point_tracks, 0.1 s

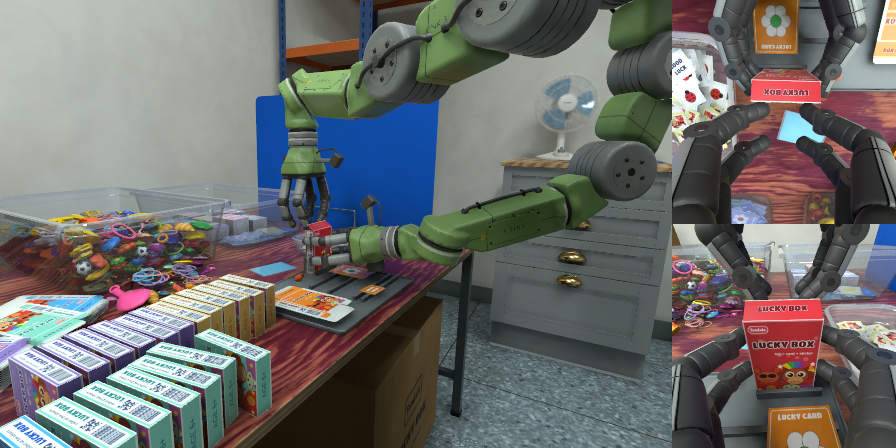R -29 46 830, -82 7 57, 56 -16 82, 59, tips 18 -38 147, 18 37 147, -18 37 146, -18 -38 146. L -63 -8 844, 2 99 17, -55 15 -82, 26, tips 18 21 147, 18 -21 147, -18 -21 147, -18 20 146. Base. Camera 269, 1 -98 -20
0: (372.1, 242.6, 0.761)
1: (309.2, 249.4, 0.798)
2: (331.8, 241.6, 0.862)
3: (0.018, -0.038, 0.147)
4: (0.018, 0.037, 0.147)
5: (-0.018, 0.037, 0.146)
6: (-0.018, -0.038, 0.146)
10: (302.8, 160.8, 0.824)
11: (297.8, 221.0, 0.825)
12: (311.4, 217.7, 0.863)
13: (0.018, 0.021, 0.147)
14: (0.018, -0.021, 0.147)
15: (-0.018, -0.021, 0.147)
16: (-0.018, 0.020, 0.146)
base: (0.000, 0.000, 0.000)

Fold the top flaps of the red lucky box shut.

0: (372.0, 242.6, 0.762)
1: (309.2, 249.3, 0.798)
2: (331.8, 241.6, 0.862)
3: (0.018, -0.039, 0.147)
10: (302.0, 160.0, 0.824)
11: (296.9, 220.1, 0.825)
12: (310.6, 216.8, 0.864)
13: (0.018, 0.022, 0.147)
16: (-0.018, 0.021, 0.147)
